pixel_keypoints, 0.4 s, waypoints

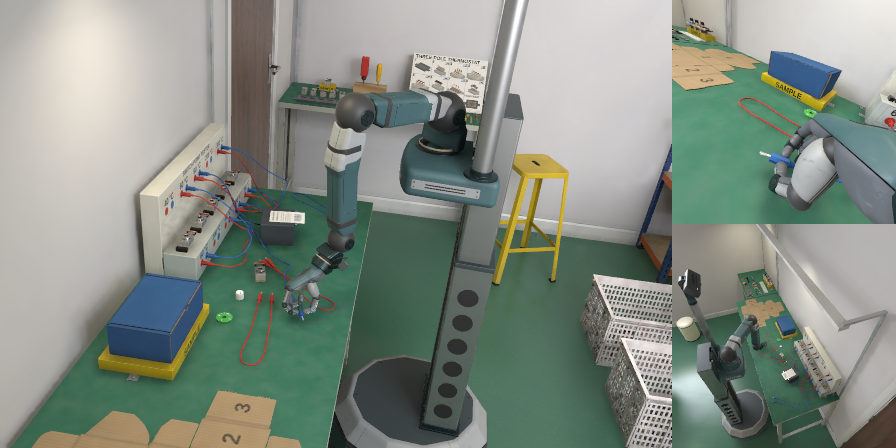R -97 248 1657, -1 100 4, -98 0 -17, 1, tips 18 34 106, 19 57 108, 6 44 66. Base. Camera 1824, 8 -88 -47

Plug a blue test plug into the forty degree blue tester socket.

R464568499466634498461634499t500506497i501495498m500501497 B500500500
